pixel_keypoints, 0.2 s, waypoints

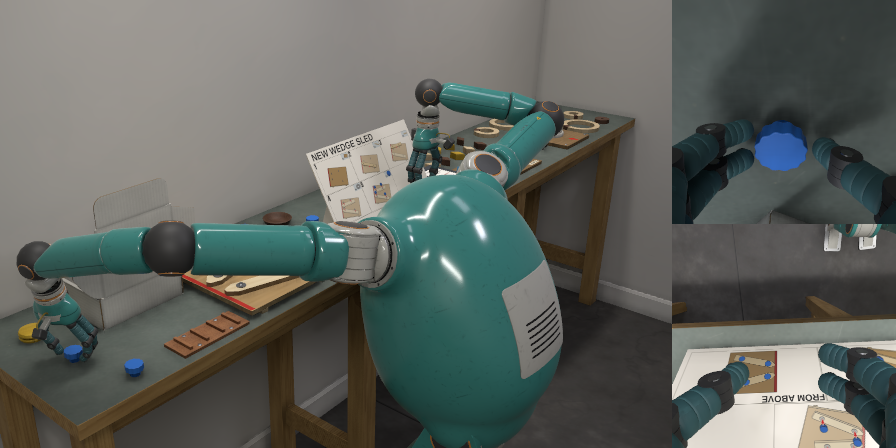R 238 -119 2022, 0 92 40, -65 31 -70, 49, tips 0 -34 146, 12 32 147, -12 32 147. L -533 253 1528, 5 79 61, -98 -7 18, 43, tips 0 30 146, 12 -30 147, -12 -30 147. Base. Camera 865, 0 -92 -40

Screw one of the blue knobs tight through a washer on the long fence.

R589368500593428499581436502t500500500i500500500m500500500 L221619502221682501253687500t500500500i500500500m500500500 B500500500
